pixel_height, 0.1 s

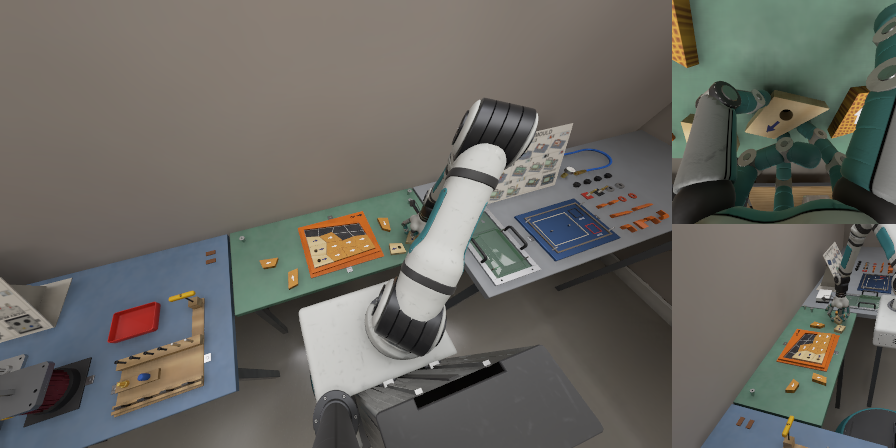R 346 846 500, 0 100 0, 79 0 -61, 41, tips 0 -37 146, 110 -36 130, 14 19 147, -15 19 147, 20 7 93. Base. Camera 867, 0 83 56, 100 0 0

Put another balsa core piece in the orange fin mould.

R415233041500496500485t500506498i501500499m500496499r501496499l500500500
